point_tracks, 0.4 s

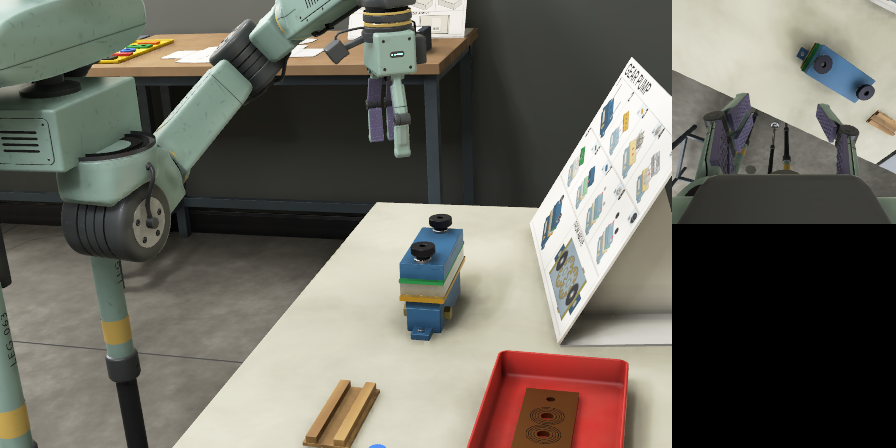R 78 -116 1308, 7 94 33, 19 31 -93, 80. Base. Camera 1406, -7 -94 -34
0: (387.9, 48.9, 1.268)
1: (383.4, 129.2, 1.355)
2: (401.9, 146.4, 1.262)
base: (0.000, 0.000, 0.000)

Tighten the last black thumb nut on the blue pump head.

done
